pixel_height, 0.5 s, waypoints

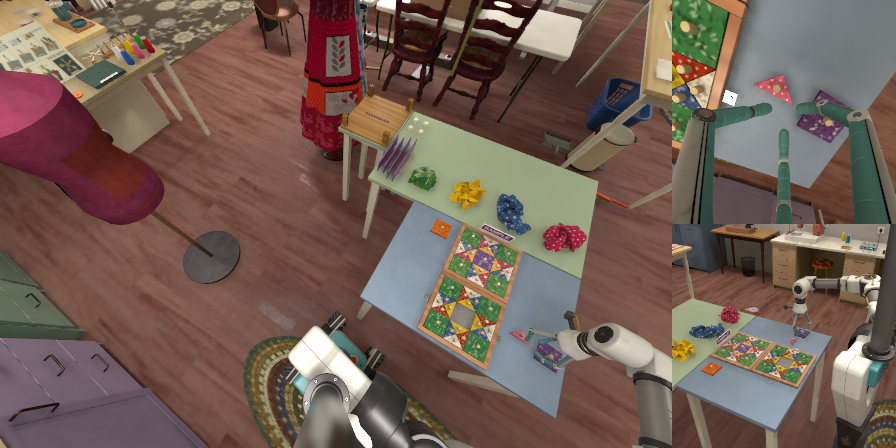R 699 980 15, 0 100 0, 79 1 -62, 37, tips 0 -25 199, 21 13 199, -22 13 199. Base. Camera 1042, -1 89 46, 100 1 0

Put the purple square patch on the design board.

R555355042500500499501t500500500i500500500m500500500
